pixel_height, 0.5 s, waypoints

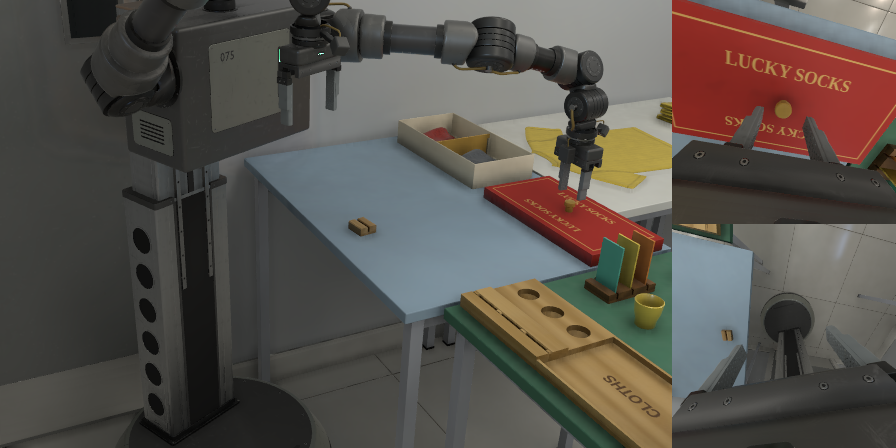R -36 442 1388, 0 100 0, -64 0 -77, 110. L 576 736 1751, 0 100 0, 43 0 -90, 55. Base. Camera 822, 1 43 90, 100 -3 0

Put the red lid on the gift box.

R308109380 L569203049500501500459 B500500500
